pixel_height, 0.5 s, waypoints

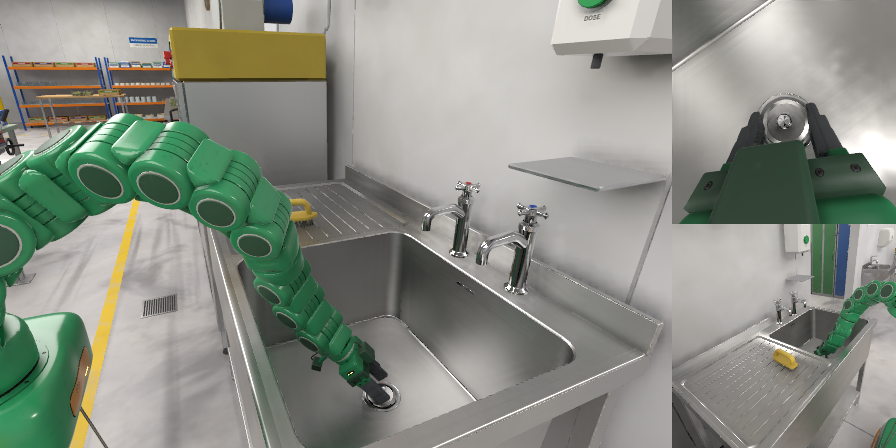R 106 669 654, 66 75 -3, -5 1 -100, 56. Camera 704, 0 37 93, 100 0 0

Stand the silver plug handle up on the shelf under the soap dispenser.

R381385034500500500500
